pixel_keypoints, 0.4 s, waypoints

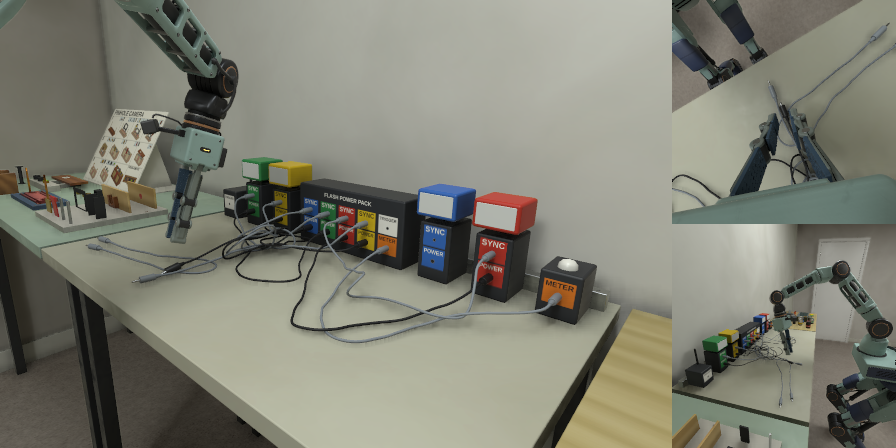R -287 10 793, -26 96 10, -57 -23 79, 22. Base. Camera 312, 2 -96 -27

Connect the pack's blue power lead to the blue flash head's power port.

R352419503343520500334512495 B500500500
